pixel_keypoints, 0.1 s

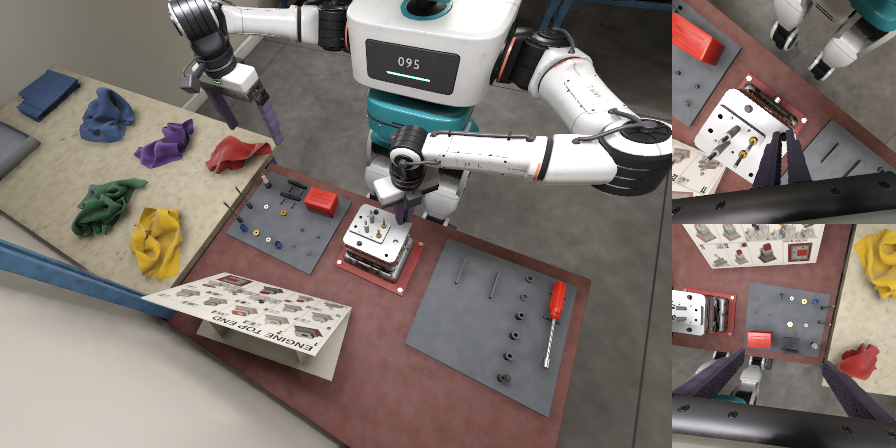R -193 -222 729, 15 46 87, -87 -36 34, 128. L 168 -16 770, 15 46 87, 94 -33 2, 9. Base. Camera 866, -15 -46 -88

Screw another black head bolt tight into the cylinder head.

R396296500 L568452508569489507562493507 B500500500
